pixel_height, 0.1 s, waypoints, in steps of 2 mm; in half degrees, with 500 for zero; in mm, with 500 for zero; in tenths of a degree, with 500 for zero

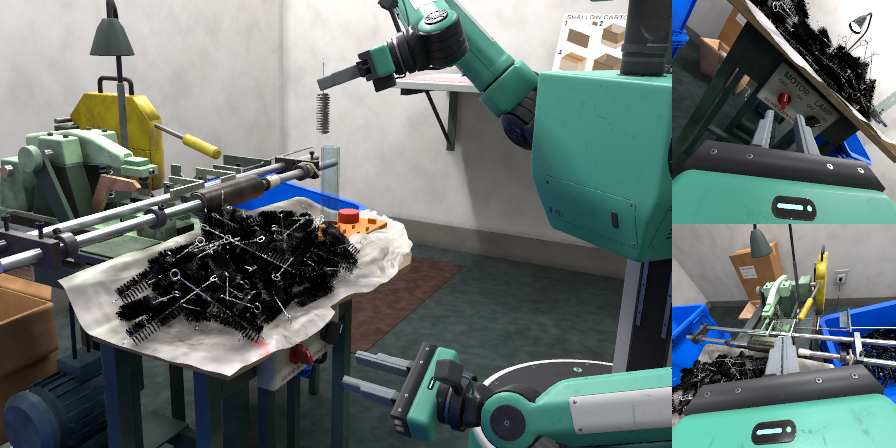R -16 85 1186, -92 36 13, 15 4 99, 1. L 37 432 813, -87 -1 49, 43 -51 74, 30. Base. Camera 1030, 0 27 96, 100 -2 0

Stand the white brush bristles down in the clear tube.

R333089467505492502499 L358371299500500500500 B500499500
